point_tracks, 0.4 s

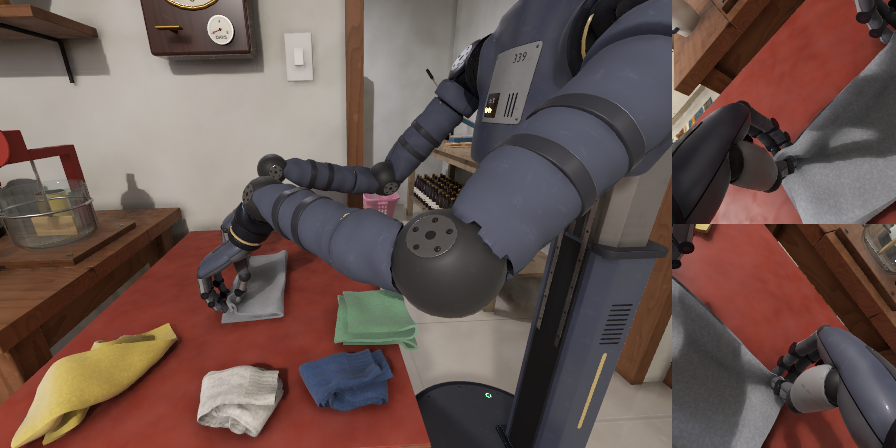R -227 75 763, 9 92 37, -94 20 -28, 0, tips 18 44 122, 22 59 126, 4 54 124, -13 52 122, -28 53 109. L -195 142 584, 9 94 34, 99 -4 -14, 2, tips 17 -42 122, 22 -59 126, 4 -58 125, -13 -53 122, -28 -54 110. Base. Camera 1161, -3 -94 -35
0: (233.6, 207.8, 0.718)
1: (247.8, 252.4, 0.766)
2: (239.5, 254.2, 0.760)
3: (0.018, 0.044, 0.122)
4: (0.022, 0.059, 0.126)
5: (0.004, 0.054, 0.124)
6: (-0.013, 0.052, 0.122)
7: (-0.028, 0.053, 0.109)
10: (219.1, 239.6, 0.544)
11: (238.2, 297.5, 0.583)
12: (227.4, 297.6, 0.586)
13: (0.017, -0.042, 0.122)
14: (0.022, -0.059, 0.126)
15: (0.004, -0.058, 0.125)
16: (-0.013, -0.053, 0.122)
17: (-0.028, -0.054, 0.110)
base: (0.000, 0.000, 0.000)

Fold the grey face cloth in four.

0: (230.9, 209.6, 0.718)
1: (246.1, 253.9, 0.766)
2: (236.2, 256.1, 0.759)
3: (0.015, 0.036, 0.124)
4: (0.021, 0.059, 0.125)
5: (0.004, 0.060, 0.125)
6: (-0.013, 0.061, 0.122)
7: (-0.028, 0.061, 0.109)
10: (216.0, 241.7, 0.546)
11: (236.3, 299.2, 0.584)
12: (223.4, 299.3, 0.588)
13: (0.015, -0.035, 0.124)
14: (0.021, -0.060, 0.125)
15: (0.004, -0.062, 0.125)
16: (-0.013, -0.062, 0.122)
17: (-0.028, -0.062, 0.110)
